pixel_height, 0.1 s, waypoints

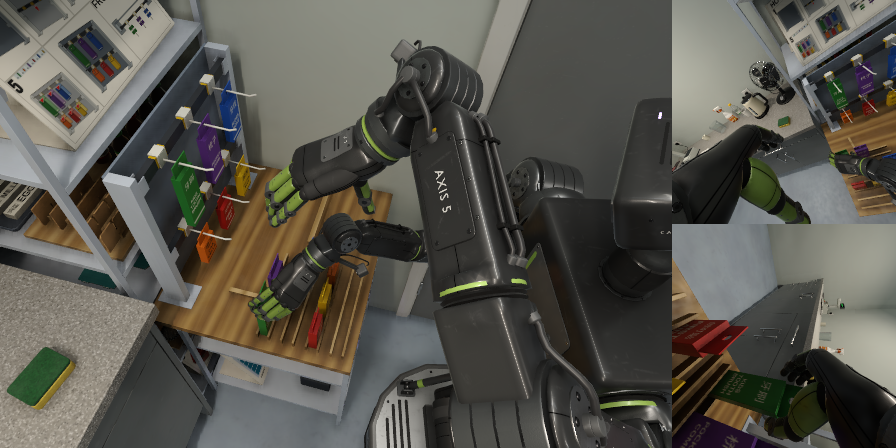R -109 891 455, -68 71 18, -25 1 -97, 61, tips 15 9 125, 21 86 126, 4 85 126, -12 86 122, -28 87 109. L 2 462 370, 0 100 0, 100 0 -2, 96, tips 15 12 123, 21 -106 124, 4 -106 125, -13 -107 122, -28 -104 102. Base. Camera 1044, 3 80 59, 100 -4 0

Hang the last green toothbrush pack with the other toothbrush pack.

R265298145500500500498t500503500i500498500m500497500r500498500l500497500 L322204582500500500500 B500500500
